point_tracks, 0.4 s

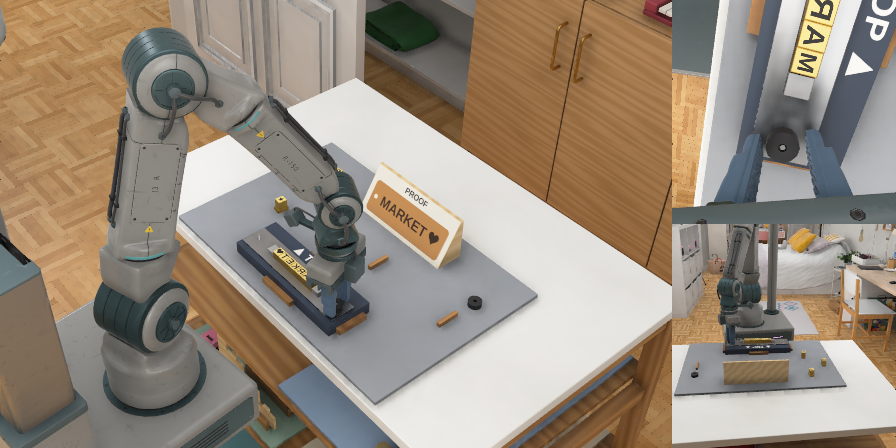R 1 130 1619, 0 75 66, 53 -56 63, 33. Camera 1218, 0 -75 -66
0: (335.6, 248.4, 1.539)
1: (327.1, 310.2, 1.602)
2: (343.8, 290.9, 1.636)

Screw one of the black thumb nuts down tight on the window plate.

0: (335.7, 248.9, 1.538)
1: (342.1, 311.3, 1.600)
2: (329.1, 290.4, 1.636)
